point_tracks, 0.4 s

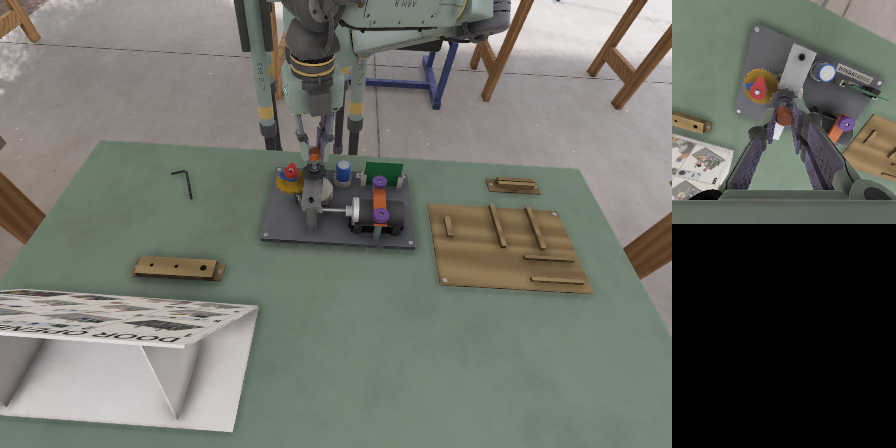R -40 -137 614, -4 61 79, 95 -22 22, 20. Base. Camera 1411, 4 -60 -80
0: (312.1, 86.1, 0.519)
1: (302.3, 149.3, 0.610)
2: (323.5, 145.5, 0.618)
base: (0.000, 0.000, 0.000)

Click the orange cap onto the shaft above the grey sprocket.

0: (311.8, 90.8, 0.526)
1: (304.8, 151.8, 0.619)
2: (320.5, 149.0, 0.625)
